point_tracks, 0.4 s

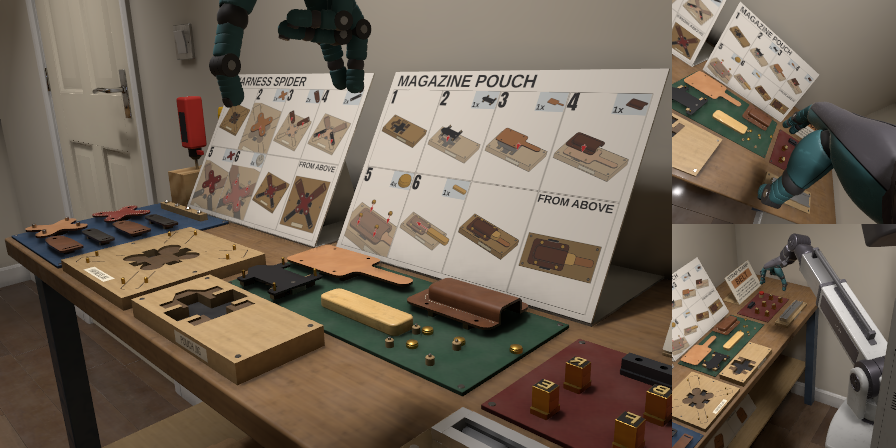R -33 -111 484, 6 96 28, 81 -21 54, 90, tips 15 -5 122, 24 99 120, 6 100 123, -9 31 78, -19 32 71. Base. Camera 306, -6 -96 -28
0: (280.2, -88.0, 0.451)
1: (229.5, 86.8, 0.455)
2: (349.2, 75.2, 0.514)
3: (0.015, -0.005, 0.122)
4: (0.024, 0.099, 0.120)
5: (0.006, 0.100, 0.123)
6: (-0.009, 0.031, 0.078)
7: (-0.019, 0.032, 0.071)
base: (0.000, 0.000, 0.000)

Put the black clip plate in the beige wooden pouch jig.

0: (273.3, -6.5, 0.537)
1: (241.4, 138.6, 0.545)
2: (324.0, 126.1, 0.595)
3: (0.015, 0.006, 0.122)
4: (0.024, 0.091, 0.122)
5: (0.006, 0.090, 0.123)
7: (-0.018, 0.032, 0.072)
